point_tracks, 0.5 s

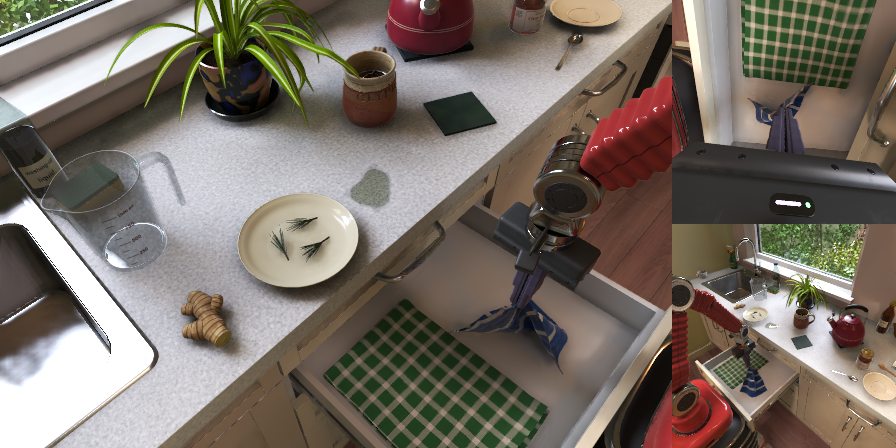R 296 117 800, 6 63 77, -68 -54 49, 1. Camera 882, -7 -65 -76
0: (539.6, 251.9, 0.708)
1: (526.0, 300.0, 0.795)
2: (514.5, 291.9, 0.806)

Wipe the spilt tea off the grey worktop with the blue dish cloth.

0: (527.2, 201.2, 0.675)
1: (508.1, 253.8, 0.767)
2: (496.8, 246.4, 0.775)
